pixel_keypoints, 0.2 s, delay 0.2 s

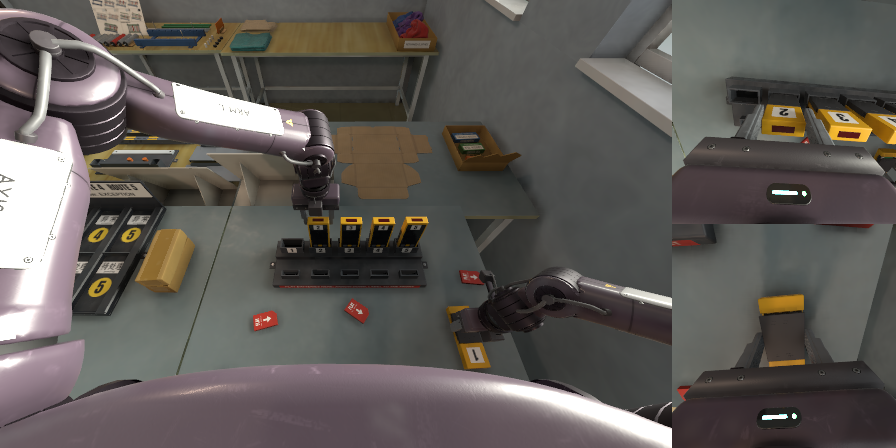R 346 271 634, 0 53 85, 100 -4 3, 57. L -48 -13 659, 0 54 84, 100 0 0, 58. Base. Head 0 54. Camera 1554, 0 -59 -81

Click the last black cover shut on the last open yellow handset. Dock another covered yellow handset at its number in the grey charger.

R653634512617653504641652504 L479450504494493504470493504 B500500500
